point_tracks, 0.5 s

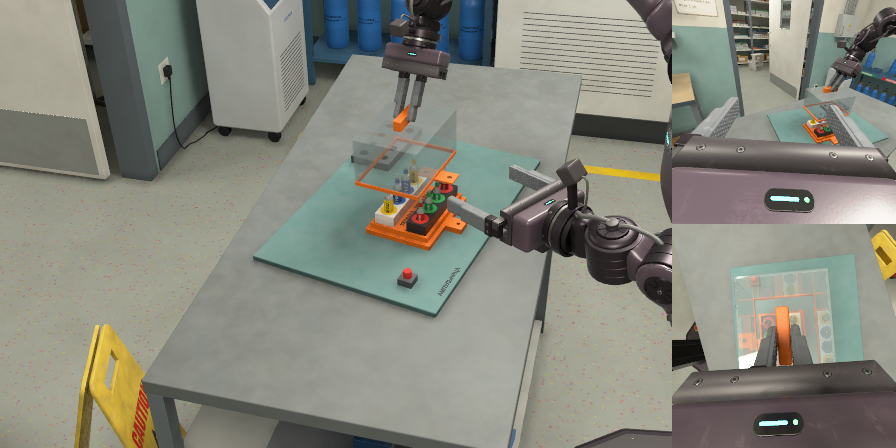R 127 -202 1694, -19 97 14, -87 -24 43, 16. L 206 -47 1259, -62 -37 69, 78 -38 50, 110. Base. Camera 1087, -5 -81 -59
0: (417.8, 47.2, 1.676)
1: (413.1, 114.5, 1.686)
2: (395.5, 110.9, 1.701)
10: (556.0, 221.7, 1.176)
11: (519.1, 172.0, 1.291)
12: (452.3, 206.4, 1.226)
base: (0.000, 0.000, 0.000)

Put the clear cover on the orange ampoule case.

0: (426.8, 45.6, 1.680)
1: (421.4, 112.6, 1.691)
2: (406.2, 109.6, 1.704)
10: (555.6, 221.9, 1.176)
11: (518.5, 172.3, 1.291)
12: (451.8, 206.7, 1.226)
